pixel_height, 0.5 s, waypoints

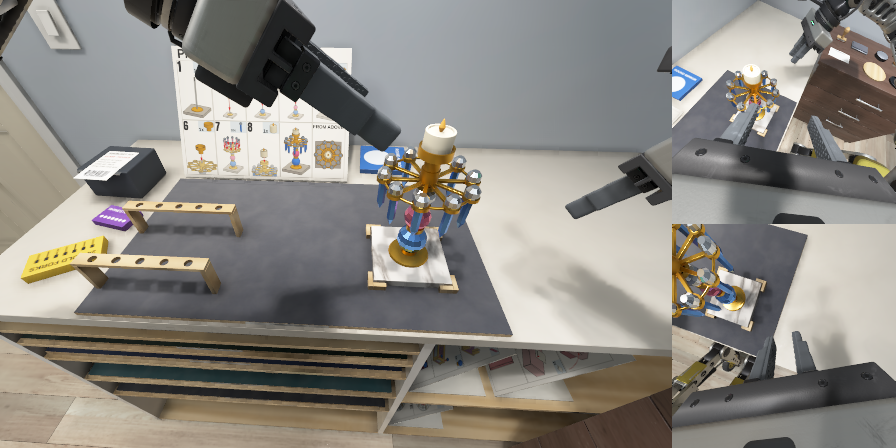R 316 222 267, -20 90 38, 88 0 47, 24. L 22 88 225, 77 61 16, 20 0 -98, 70. Base. Head 3 44. Camera 413, 0 69 72, 100 0 0

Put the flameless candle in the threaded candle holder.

done
